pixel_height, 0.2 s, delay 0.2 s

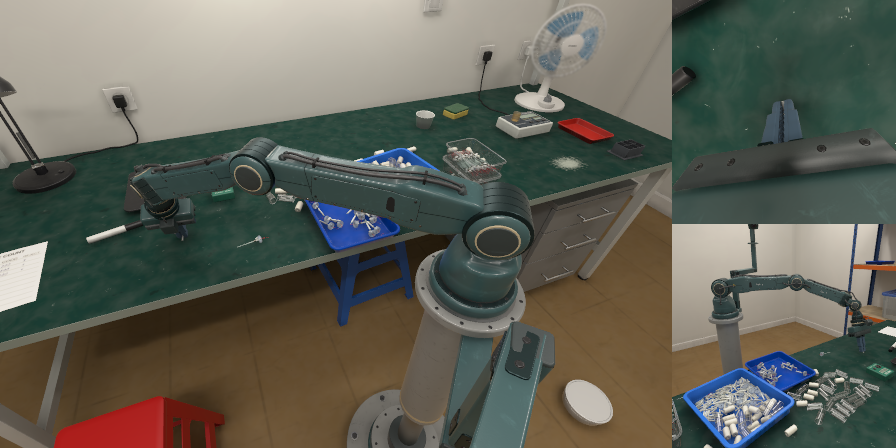R -408 610 656, -8 94 33, 97 0 24, 3. Camera 624, 0 66 75, 100 0 0

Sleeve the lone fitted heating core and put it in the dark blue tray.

R179226036502490503497
